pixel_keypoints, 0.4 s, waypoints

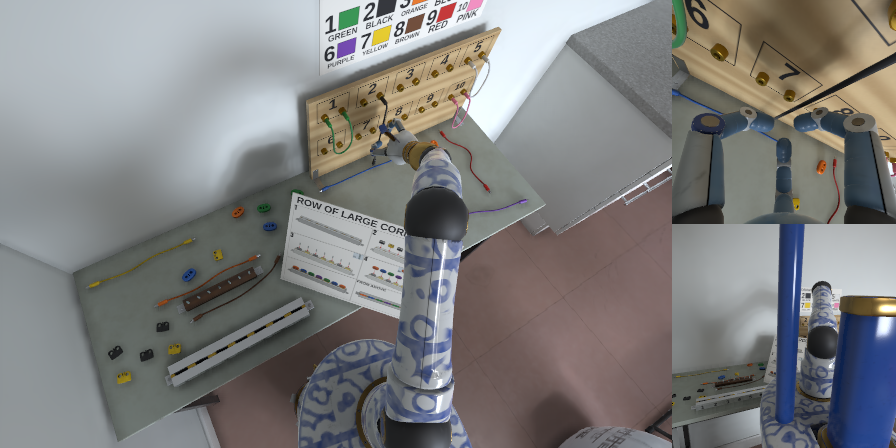R 141 -246 1034, -35 -41 84, 88 -46 15, 25, tips 0 -20 133, 18 10 133, -18 10 132. Base. Camera 1016, 4 -41 -91

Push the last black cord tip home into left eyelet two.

R552390546539401561544384551t500501499i500499500m501499500 B500500500
